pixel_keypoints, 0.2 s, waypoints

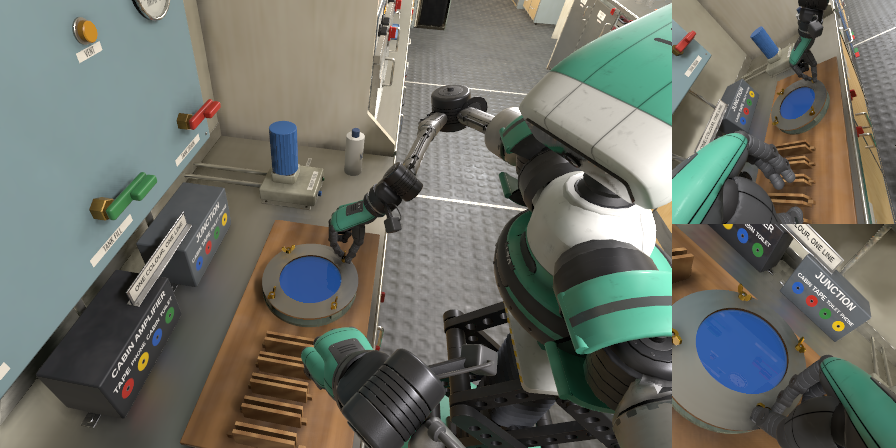R 21 61 915, -3 73 68, -100 -8 4, 0, tips 40 39 123, 21 55 125, 6 43 74, -10 40 66, -21 39 59. L 16 211 514, -4 74 67, 34 64 -69, 25, tips 15 -27 124, 23 -67 126, 6 -68 125, -10 -40 66, -22 -39 59. Base. Camera 722, 4 -74 -68

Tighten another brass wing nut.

R512480499513540499505538500t500503499i500498499m500500500r500500500l500500500 L518666501519768498505716504t500500500i500500500m500500500r500499499l500500500 B500500500
